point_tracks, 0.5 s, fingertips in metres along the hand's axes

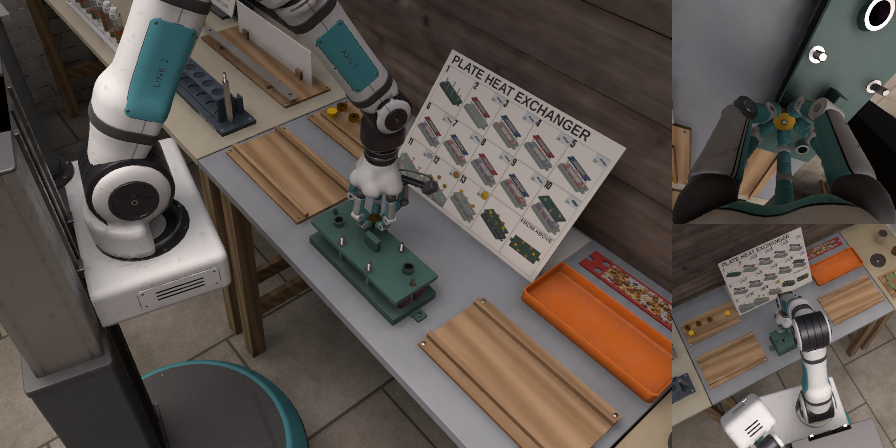R 76 -13 1136, -2 70 71, -99 9 -12, 22, tips 0 -19 146, 18 -6 147, 11 16 146, -11 15 147, -18 -6 146. Base. Camera 886, 2 -70 -71
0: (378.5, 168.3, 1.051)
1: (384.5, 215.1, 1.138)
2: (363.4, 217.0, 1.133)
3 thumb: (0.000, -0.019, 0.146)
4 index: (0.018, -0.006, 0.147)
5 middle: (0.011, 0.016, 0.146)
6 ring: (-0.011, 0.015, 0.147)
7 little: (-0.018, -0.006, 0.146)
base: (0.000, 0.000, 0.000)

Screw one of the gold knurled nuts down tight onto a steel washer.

0: (379.1, 168.5, 1.050)
1: (380.2, 218.8, 1.131)
2: (368.9, 213.1, 1.141)
3 thumb: (0.000, -0.004, 0.138)
4 index: (-0.003, 0.000, 0.134)
5 middle: (0.000, -0.002, 0.133)
6 ring: (0.001, -0.004, 0.134)
7 little: (0.001, 0.001, 0.135)
